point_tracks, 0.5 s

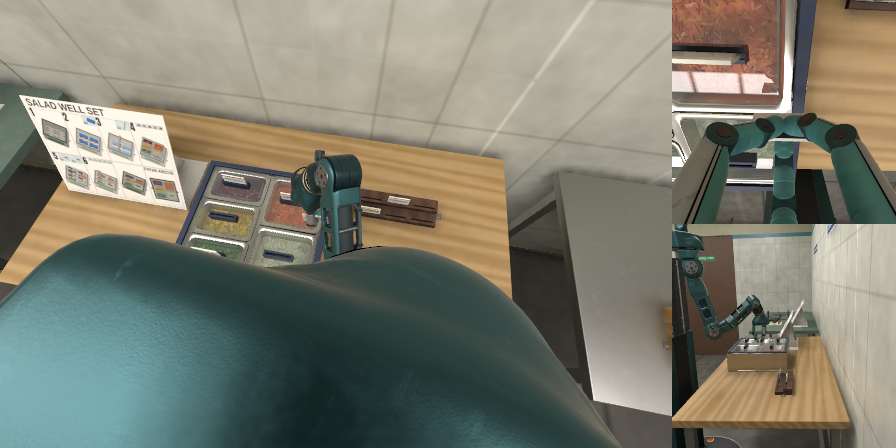R -51 -23 729, 0 45 90, 78 56 -27, 2, tips 0 -8 151, 6 4 152, -10 6 153. Base. Camera 846, 0 -41 -91
0: (311.5, 187.3, 0.621)
1: (311.5, 211.4, 0.732)
2: (318.0, 216.1, 0.726)
3: (0.000, -0.008, 0.151)
4: (0.006, 0.004, 0.152)
5: (-0.010, 0.006, 0.153)
base: (0.000, 0.000, 0.000)

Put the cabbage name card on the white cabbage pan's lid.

0: (311.6, 187.2, 0.622)
1: (311.8, 211.5, 0.732)
2: (317.8, 215.9, 0.726)
3: (0.000, -0.002, 0.148)
4: (-0.003, -0.002, 0.146)
5: (0.003, -0.002, 0.145)
base: (-0.051, 0.001, -0.031)
